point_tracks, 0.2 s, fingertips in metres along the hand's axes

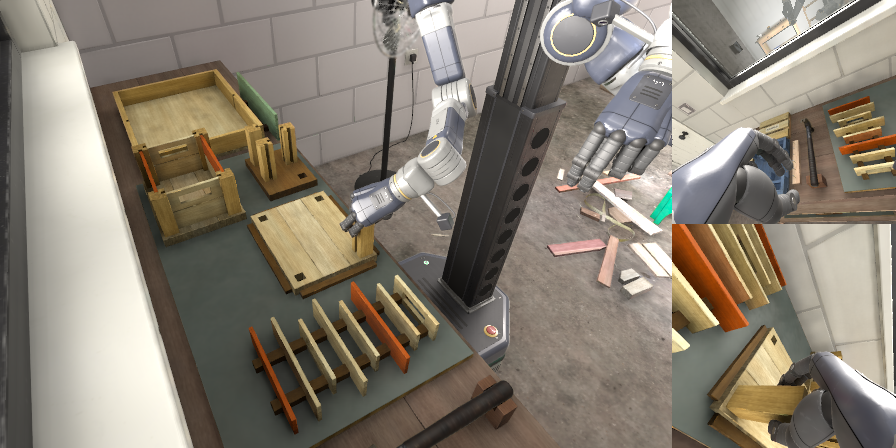R 57 5 944, -20 34 92, -89 33 -32, 30, tips 13 22 124, 23 66 125, 6 68 125, -9 42 56, -22 42 51. L 339 -67 585, -11 73 67, 65 -46 60, 24, tips 15 -27 124, 24 -66 125, 7 -66 125, -10 -40 66, -22 -39 60. Base. Camera 1550, -1 -73 -68
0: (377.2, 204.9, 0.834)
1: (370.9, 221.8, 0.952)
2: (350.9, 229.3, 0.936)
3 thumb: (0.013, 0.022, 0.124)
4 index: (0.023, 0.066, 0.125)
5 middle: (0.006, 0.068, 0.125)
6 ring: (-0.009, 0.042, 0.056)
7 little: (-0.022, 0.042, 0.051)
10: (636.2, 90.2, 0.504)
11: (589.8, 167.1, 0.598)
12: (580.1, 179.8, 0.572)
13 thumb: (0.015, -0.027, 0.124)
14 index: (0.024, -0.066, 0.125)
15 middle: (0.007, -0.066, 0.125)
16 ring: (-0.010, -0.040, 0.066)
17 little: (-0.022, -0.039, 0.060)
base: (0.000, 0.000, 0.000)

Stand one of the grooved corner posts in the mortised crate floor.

0: (376.2, 208.4, 0.843)
1: (368.8, 225.2, 0.960)
2: (354.7, 230.8, 0.949)
3 thumb: (0.016, 0.037, 0.121)
4 index: (0.022, 0.062, 0.124)
5 middle: (0.006, 0.061, 0.123)
6 ring: (-0.010, 0.042, 0.056)
7 little: (-0.021, 0.041, 0.052)
10: (635.6, 90.7, 0.503)
11: (589.4, 167.6, 0.598)
12: (579.6, 180.5, 0.571)
13 thumb: (0.015, -0.028, 0.124)
15 middle: (0.007, -0.067, 0.125)
16 ring: (-0.011, -0.040, 0.066)
17 little: (-0.021, -0.039, 0.059)
